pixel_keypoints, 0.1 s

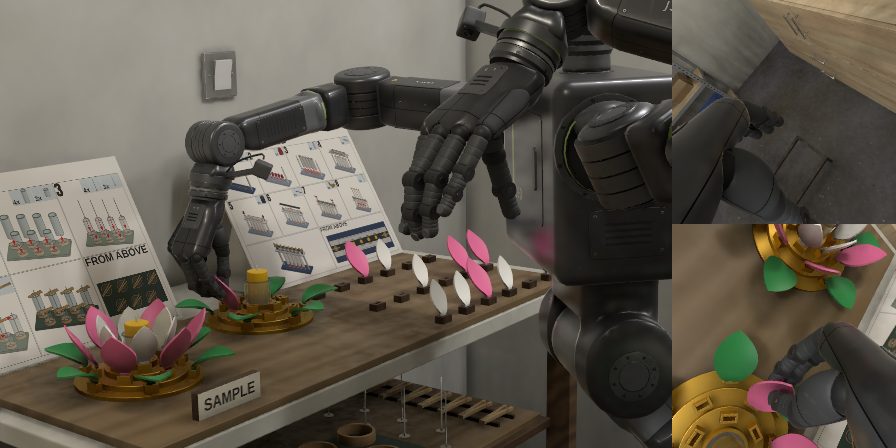R -180 97 1726, 25 84 49, -55 54 -64, 1, tips 15 38 124, 23 54 125, 7 54 125, -10 43 56, -22 42 51. L 115 -9 1016, 2 98 19, 82 -13 55, 96, tips 15 12 123, 21 -106 124, 4 -106 125, -13 -107 122, -28 -104 102. Base. Camera 504, -3 -98 -19

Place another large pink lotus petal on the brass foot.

R359496500388586501378600499t500499500i500502500m500502500r500500500l501499501 L624286500 B500500500
